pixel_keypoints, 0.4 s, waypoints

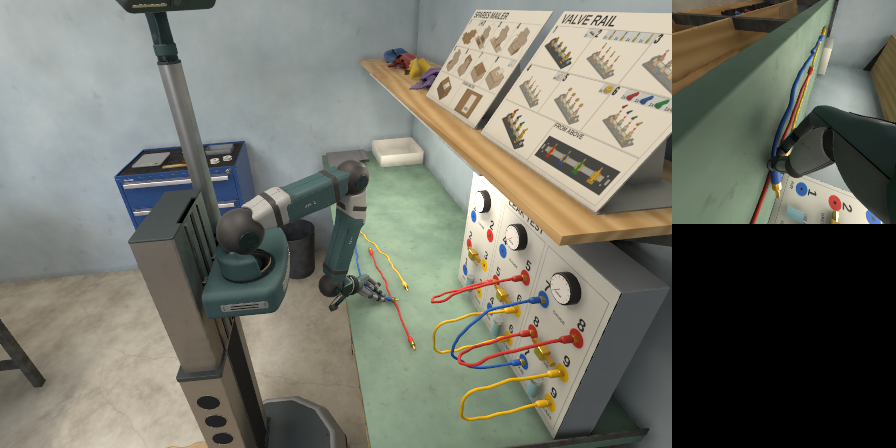R 164 254 1293, 83 53 17, 15 -52 84, 0, tips 17 33 126, 17 51 126, 6 45 63. Base. Camera 909, -6 -85 -52

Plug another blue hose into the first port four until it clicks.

R518579499546607499546601499t499517495i502488495m500500500 B500500500
